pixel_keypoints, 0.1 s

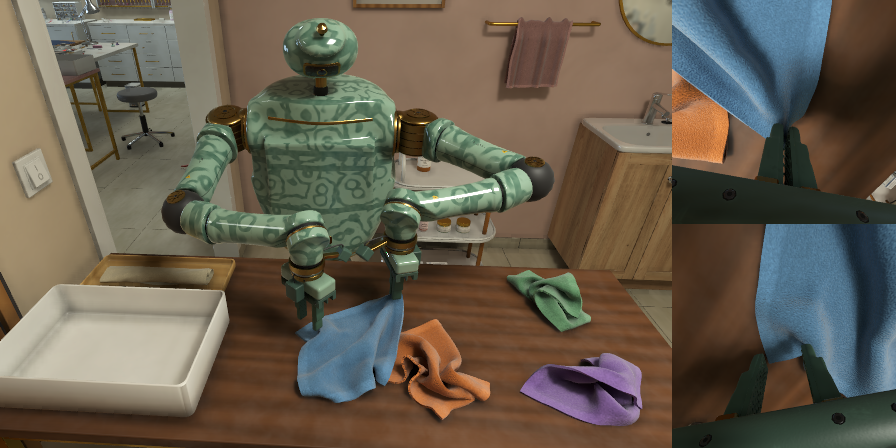R -55 196 911, 0 85 52, 72 36 -60, 37. L 133 152 975, 0 86 52, -21 -50 84, 4. Base. Camera 686, 0 -86 -51

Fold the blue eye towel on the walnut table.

R471579512463636513483658509 L562533500556596497560604503 B500500500
